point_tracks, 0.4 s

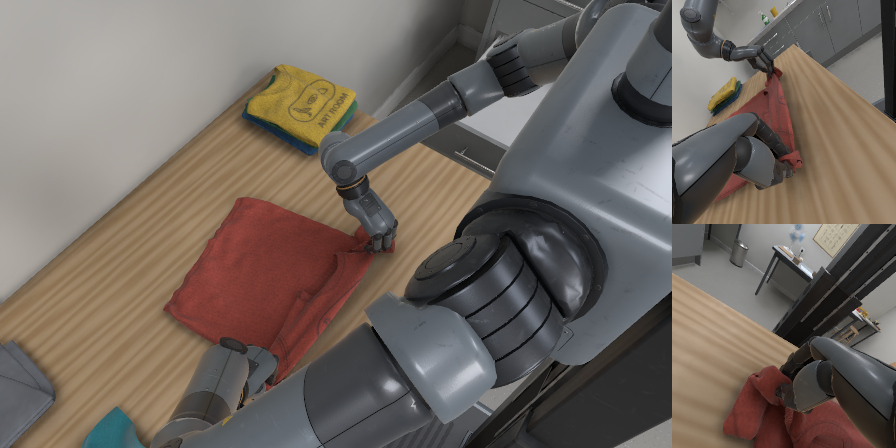R 83 28 1217, -3 54 84, 69 62 -38, 0, tips 17 44 121, 25 59 125, 6 56 124, -13 51 121. L -131 291 1043, -3 54 84, -42 76 -51, 0, tips 15 -40 123, 24 -52 125, 6 -51 126, -13 -48 121. Base. Camera 1864, 4 -55 -83
0: (380.1, 203.8, 1.116)
1: (371.2, 233.5, 1.220)
2: (378.0, 239.5, 1.213)
3: (0.017, 0.044, 0.121)
4: (0.025, 0.059, 0.125)
5: (0.006, 0.056, 0.124)
6: (-0.013, 0.051, 0.121)
10: (256.5, 361.7, 0.942)
11: (259.2, 389.6, 1.038)
12: (264.5, 379.6, 1.048)
13: (0.015, -0.040, 0.123)
14: (0.024, -0.052, 0.125)
15: (0.006, -0.051, 0.126)
16: (-0.013, -0.048, 0.121)
base: (0.000, 0.000, 0.000)

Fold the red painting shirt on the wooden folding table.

0: (382.8, 210.4, 1.125)
1: (373.7, 239.2, 1.229)
2: (380.4, 245.2, 1.222)
3: (0.023, 0.077, 0.102)
4: (0.023, 0.035, 0.114)
5: (0.006, 0.044, 0.118)
10: (260.1, 368.3, 0.949)
11: (262.0, 395.1, 1.045)
12: (267.3, 385.1, 1.055)
13: (0.023, -0.079, 0.101)
14: (0.022, -0.028, 0.112)
15: (0.006, -0.035, 0.117)
